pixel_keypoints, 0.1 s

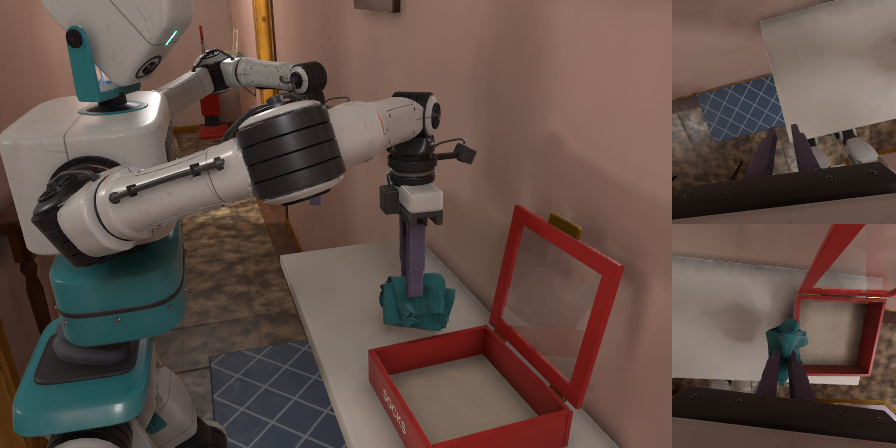R 116 92 860, 4 94 35, 18 34 -92, 15. L -48 -61 1252, 3 92 39, 15 38 -91, 28. Base. Camera 566, -4 -92 -39

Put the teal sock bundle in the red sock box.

R592497445587606445594620449 L475379500479463500476452500 B500500500
